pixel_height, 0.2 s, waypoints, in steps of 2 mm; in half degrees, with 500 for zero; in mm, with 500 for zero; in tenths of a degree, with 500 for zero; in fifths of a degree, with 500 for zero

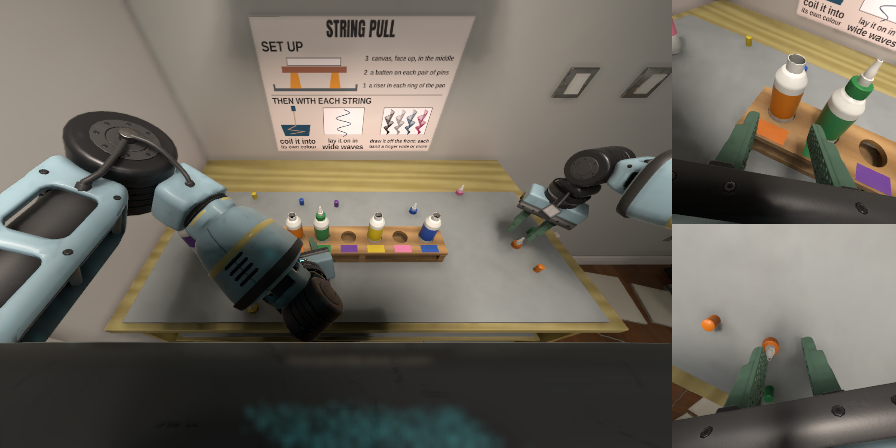R 489 466 362, -4 100 3, -78 -5 62, 36. L -87 438 295, -25 46 85, 96 1 28, 50. Base. Head 0 50. Camera 1406, 0 77 64, 100 0 0

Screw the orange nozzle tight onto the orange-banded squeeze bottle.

R526232466498490497500 L298245484 B500500500
